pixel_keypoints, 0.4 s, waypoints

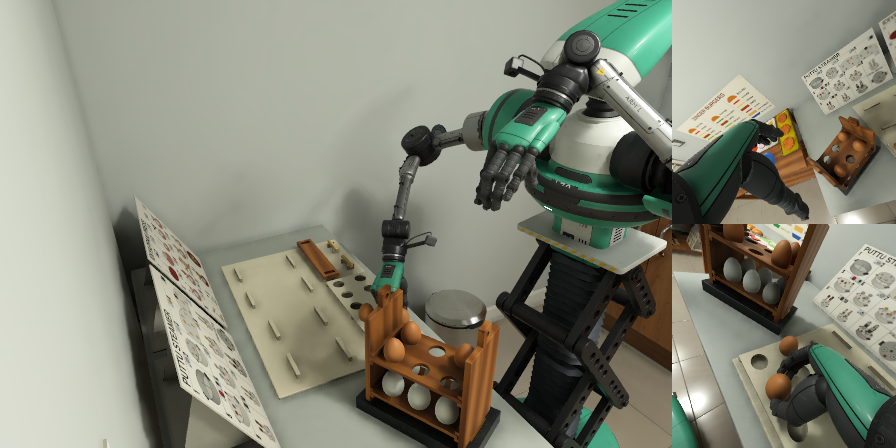R 164 233 1281, 25 92 30, -52 39 -76, 33, tips 15 23 124, 24 71 125, 7 71 125, -9 40 58, -21 40 53. L 275 -55 799, 4 89 45, 84 -27 47, 96, tips 15 12 123, 21 -106 124, 4 -106 125, -13 -107 122, -28 -104 102. Base. Camera 829, -4 -89 -44

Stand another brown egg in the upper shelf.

R557547460572607458566619466t501516496i499491498m500492498r499501499l500501498 L679336500 B500500500
